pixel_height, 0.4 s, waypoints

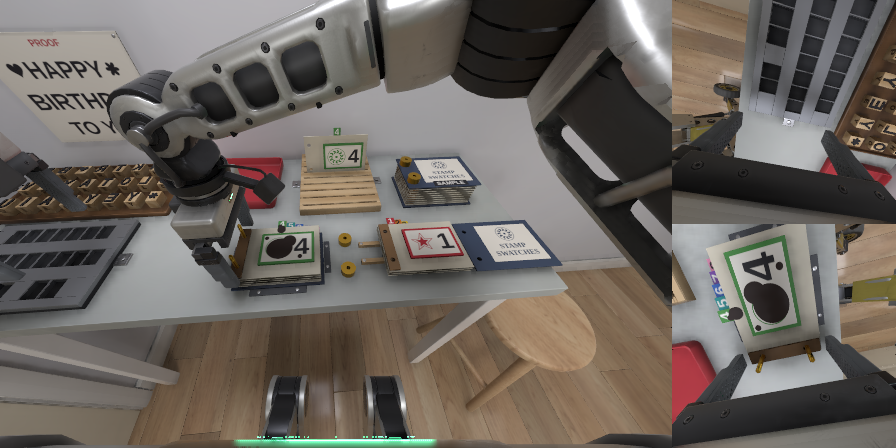R -158 298 212, 0 100 0, 8 0 -100, 110. L -405 242 194, 0 100 0, -8 0 100, 110. Base. Head 0 49. Camera 341, 0 75 66, 100 0 0

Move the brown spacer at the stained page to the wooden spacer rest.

R238246043500500500482 L043233099500500500501 B500500500 E499500
